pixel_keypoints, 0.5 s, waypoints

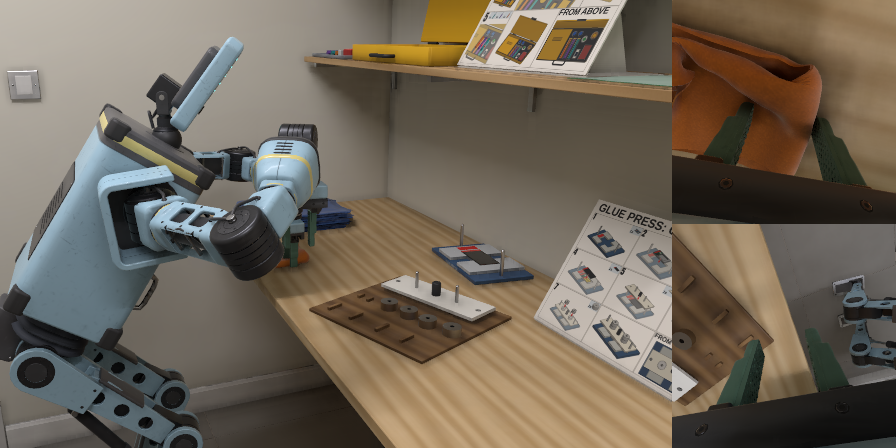R -77 35 1340, -1 96 27, -96 7 -27, 40. L -128 95 1789, -2 94 33, 36 32 -88, 56. Base. Camera 613, 0 -96 -28

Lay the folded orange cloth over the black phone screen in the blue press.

R462440500 L453492501458560501449545501 B500500500
